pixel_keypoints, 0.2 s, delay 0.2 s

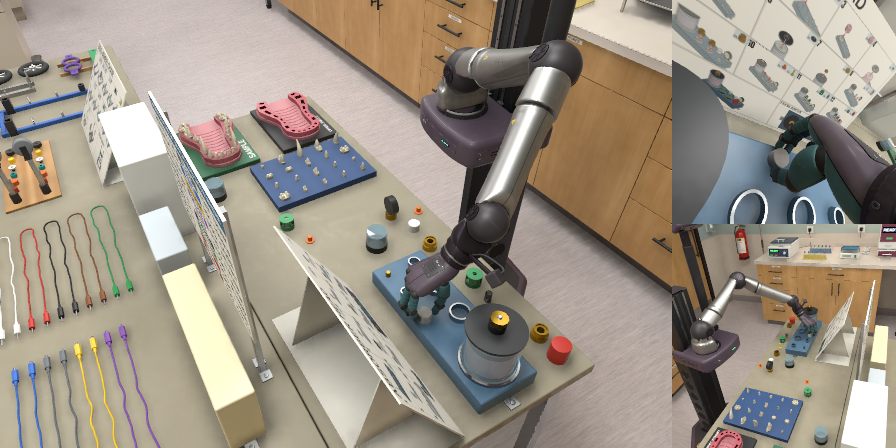R 182 181 1065, 4 73 68, -97 20 -15, 26, tips 15 24 125, 24 64 126, 6 65 126, -10 40 66, -21 39 60. Base. Camera 923, -5 -74 -67

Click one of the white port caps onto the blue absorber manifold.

R591570499593627498580631501t500510498i499497499m500495498r500500496l501501496 B500500500
